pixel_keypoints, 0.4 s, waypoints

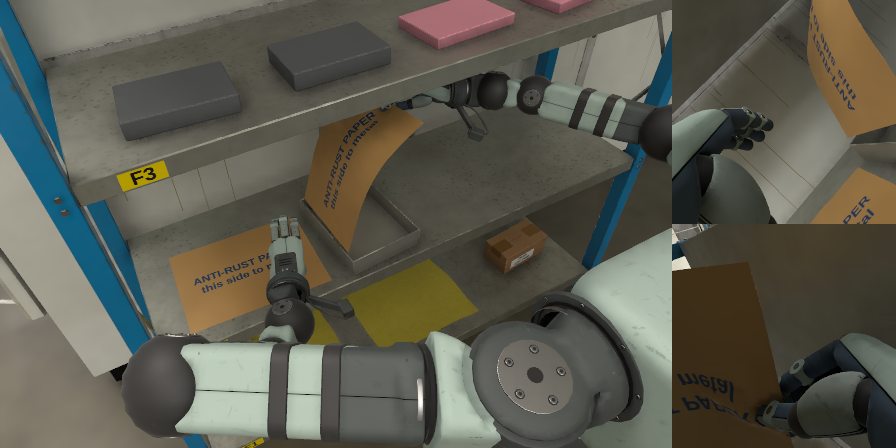R 92 -215 963, -84 37 40, -54 -46 -71, 0, tips 12 33 106, 18 42 105, 4 40 106, -11 38 102. L -70 57 920, -1 8 100, 16 98 -8, 81, tips 13 24 95, 18 -103 96, 3 -103 97, -11 -104 93. Camera 1336, -6 -72 -69

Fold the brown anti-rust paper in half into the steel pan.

R593308503540360514534353514t501507498i500496499m500497498r500500500 L454544500t500500500i500500500m500500500
